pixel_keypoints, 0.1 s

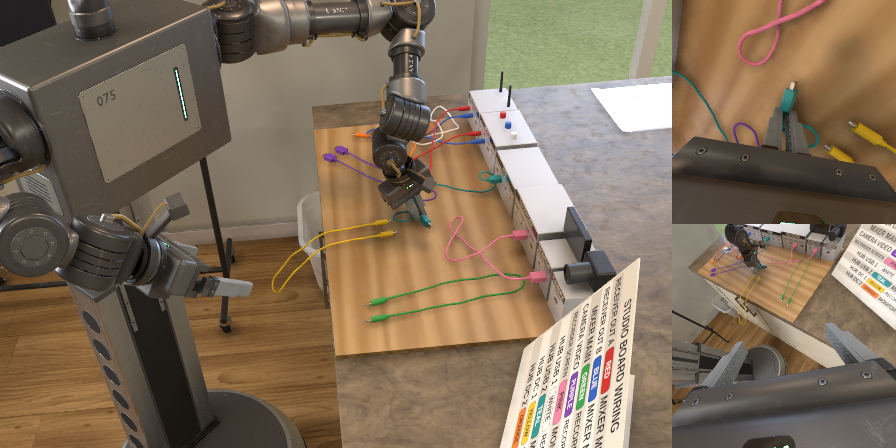R -171 65 1021, 55 16 82, 73 39 -56, 110. L 187 -25 1636, 37 64 67, -81 57 -10, 7. Base. Camera 1028, -6 -79 -62

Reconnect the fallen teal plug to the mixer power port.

R315552500 L565426499577484499585477499 B500500500
